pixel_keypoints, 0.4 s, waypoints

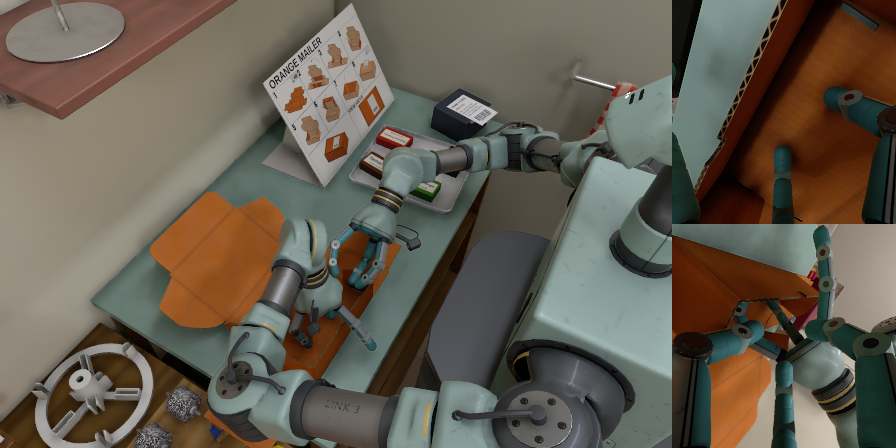R 28 102 997, -44 89 -9, -27 -23 -94, 43, tips 0 -29 147, 26 15 147, -26 15 147. L -14 212 1014, 19 76 62, -87 42 -26, 106, tips 0 47 146, 84 -49 139, -33 -20 143. Base. Camera 933, -1 -64 -76

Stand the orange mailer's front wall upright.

R539496504517581506508573501t500495501i500500500m500500500 L480602509468685508518644505t500500501i478513512m492497504 B500500500
